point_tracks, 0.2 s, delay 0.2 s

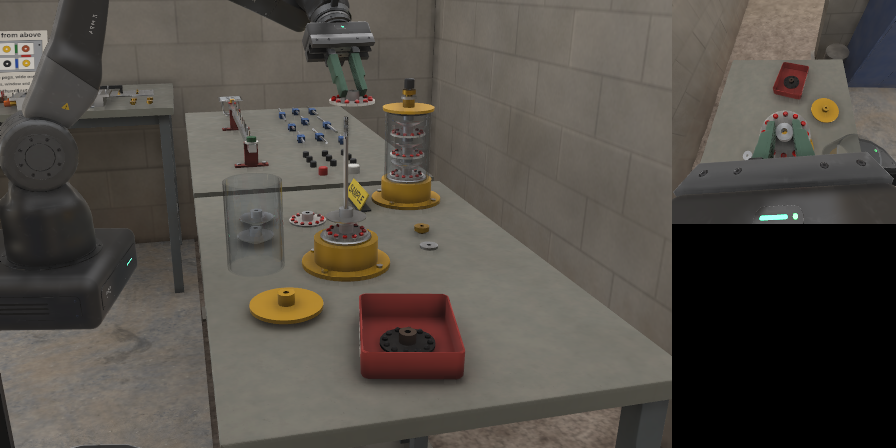R 26 -224 1125, 24 89 -39, -94 12 -31, 23. Base. Camera 475, 0 -94 -34
0: (333.6, 29.7, 1.171)
1: (363.1, 86.1, 1.132)
2: (338.8, 87.5, 1.118)
base: (0.000, 0.000, 0.000)

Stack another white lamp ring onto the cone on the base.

0: (328.4, 41.6, 1.162)
1: (354.7, 99.1, 1.120)
2: (336.5, 100.2, 1.110)
